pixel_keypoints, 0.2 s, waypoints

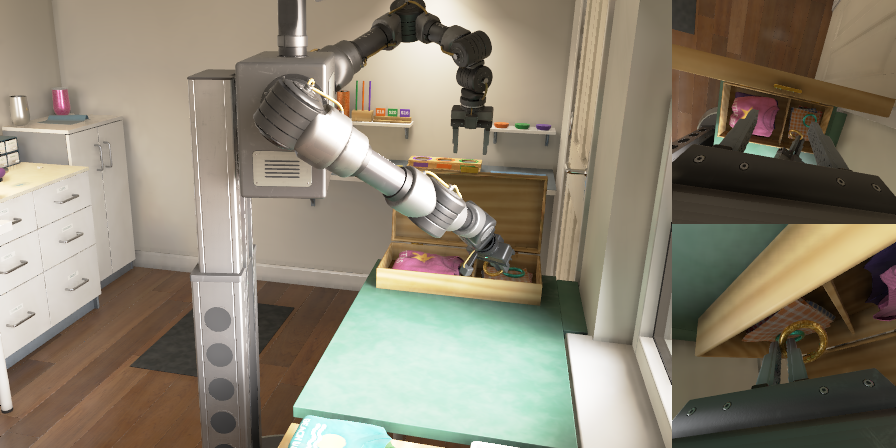R 450 117 1818, 50 48 72, -73 -21 64, 10. L 378 -211 1887, 5 87 49, 97 8 -24, 70. Base. Camera 742, 1 -95 -31

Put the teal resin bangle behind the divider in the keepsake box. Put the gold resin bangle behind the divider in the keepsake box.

R649538504668571505660567502 L634326500 B500500500
